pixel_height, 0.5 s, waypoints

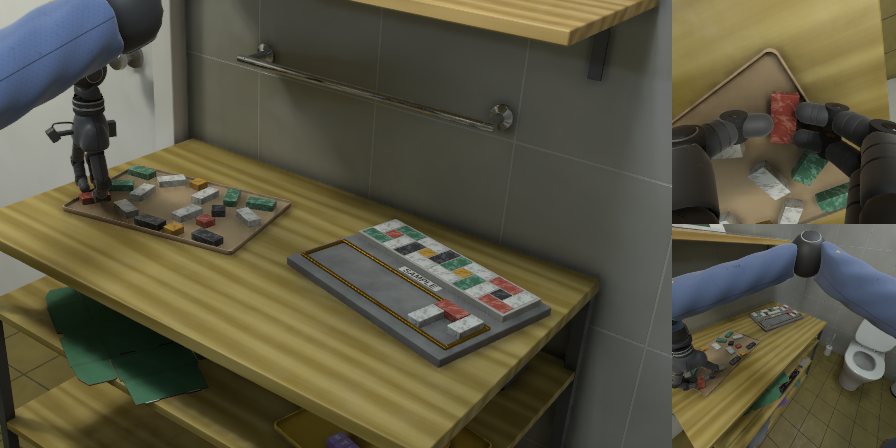R -452 775 1655, -1 100 0, -48 -1 88, 20, tips 0 -22 159, 15 20 160, -15 20 160. Base. Camera 793, 2 44 90, 100 -5 0

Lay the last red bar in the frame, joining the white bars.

R094188031500500500485t500503499i500497499m500497499 B500500500
